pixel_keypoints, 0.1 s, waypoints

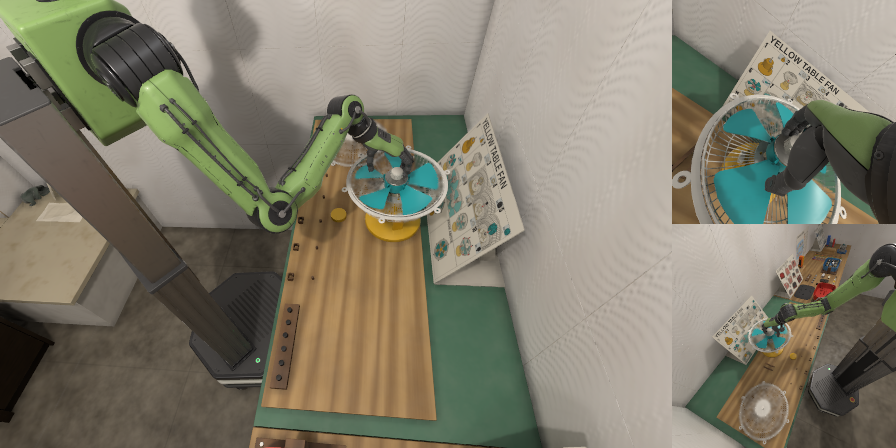R 141 -156 947, 7 60 79, 100 0 -9, 72, tips 15 4 124, 21 89 125, 5 93 125, -12 93 121. Base. Camera 887, -7 -61 -79

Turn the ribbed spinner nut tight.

R551372480534424485564427479t500500500i500499500m499496499r499496500 B500500500
